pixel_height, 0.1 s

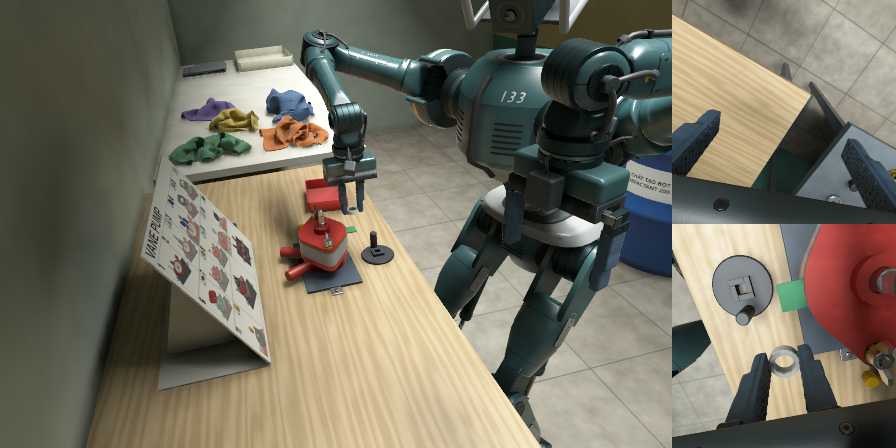R -2 519 985, 0 100 0, -97 0 -23, 26. L 232 335 483, 0 100 0, 50 0 -86, 110. Base. Camera 624, -4 49 87, 100 8 0

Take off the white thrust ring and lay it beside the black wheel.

R359219061500500500490 B500500500
